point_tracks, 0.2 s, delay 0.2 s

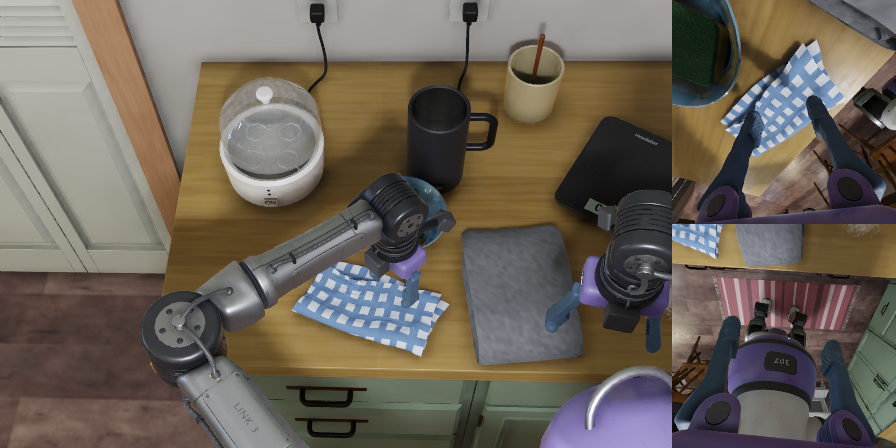R 314 122 998, 5 53 85, 97 18 -17, 100. L 88 88 1296, 5 53 85, 66 62 -43, 55. Camera 1228, -5 -53 -85
0: (626.8, 279.0, 0.896)
1: (550.4, 316.9, 1.008)
2: (654.8, 337.7, 0.988)
10: (393.5, 240.5, 1.194)
11: (410.1, 296.8, 1.280)
12: (376.1, 264.9, 1.312)

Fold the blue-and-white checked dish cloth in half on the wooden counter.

0: (626.8, 278.9, 0.896)
1: (550.5, 316.9, 1.008)
2: (654.9, 337.6, 0.988)
10: (414.7, 247.6, 1.205)
11: (432.6, 297.3, 1.295)
12: (392.7, 276.6, 1.318)
